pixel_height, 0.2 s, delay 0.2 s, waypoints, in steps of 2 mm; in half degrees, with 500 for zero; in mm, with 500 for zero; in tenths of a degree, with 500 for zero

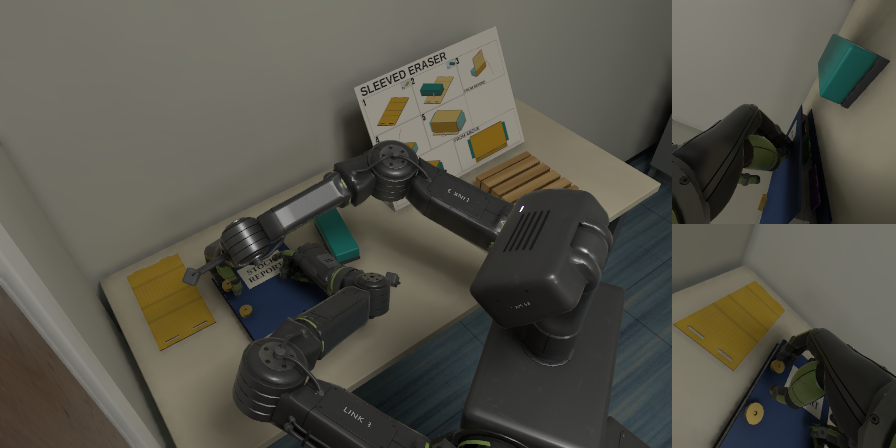R -277 881 704, 1 100 0, -64 1 77, 36, tips 15 21 124, 24 72 125, 6 72 125, -10 41 63, -22 40 57. L -152 908 740, -69 70 19, 31 52 -80, 0, tips 12 -46 122, 21 -51 126, 4 -52 127, -12 -47 122, -28 -85 109. Base. Camera 1748, -5 72 69, 100 7 0

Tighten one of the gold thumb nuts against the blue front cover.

R234289434499444500499t500499500i501500500m500500500r500500502l500500502 L294277415498500499501t503499500i500508497m501504497r500500500 B500500500
